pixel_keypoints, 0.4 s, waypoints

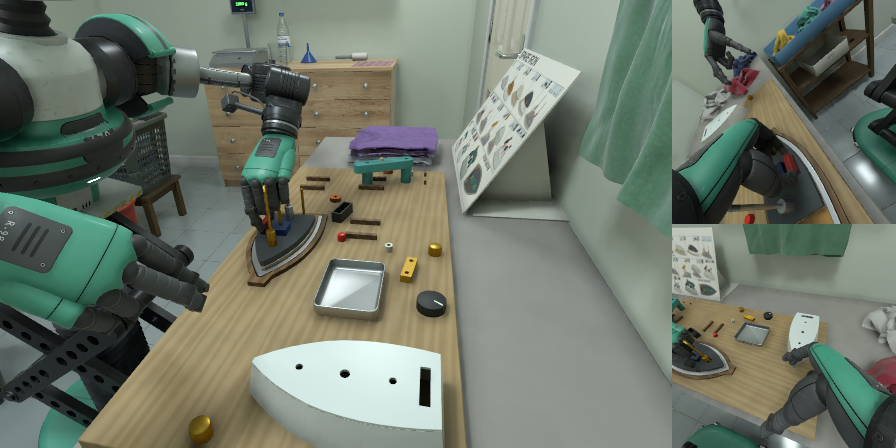R -183 51 361, -1 42 91, 97 23 -10, 96, tips 15 -9 124, 23 102 126, 7 103 125, -10 40 66, -21 39 60. L -119 -9 649, 2 88 47, 27 -46 85, 14, tips 15 -27 124, 15 -66 125, 7 -45 63, -10 -43 56, -22 -42 51. Base. Camera 364, -4 -88 -48

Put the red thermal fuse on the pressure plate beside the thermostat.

R222500501t500500500i500502500m500500500r500500500l500500500 L420394505431492496426500514t501483496i503517495r500500500l500500500 B500500500
